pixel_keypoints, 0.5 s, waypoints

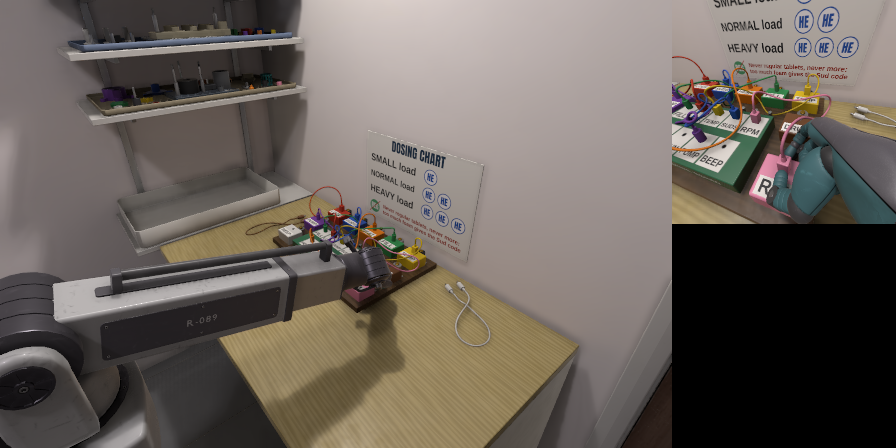R 69 153 1025, -44 48 76, 79 -20 58, 3, tips 18 31 104, 18 65 104, 7 32 71, -8 29 65, -18 30 57. Base. Camera 693, -3 -87 -49

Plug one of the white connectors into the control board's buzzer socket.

R549555492522583491530579496t499497500i499501501m500503515r499503512l500501511 B500500500
